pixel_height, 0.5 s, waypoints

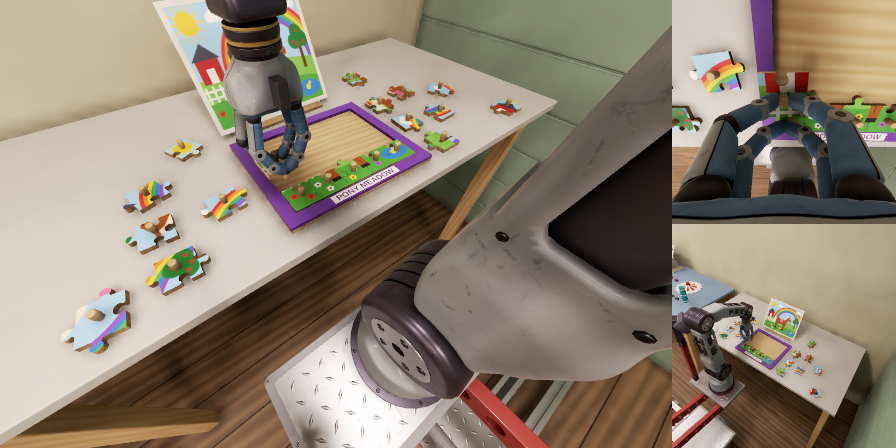R -91 251 327, 0 100 0, 79 1 61, 7, tips 18 -11 147, 18 12 147, -18 6 145, -18 -6 146. Base. Camera 328, 0 79 61, 100 0 0

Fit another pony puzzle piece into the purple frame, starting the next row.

R288168051501504499493t500504498i500494498m500497499r500503499 B500500500
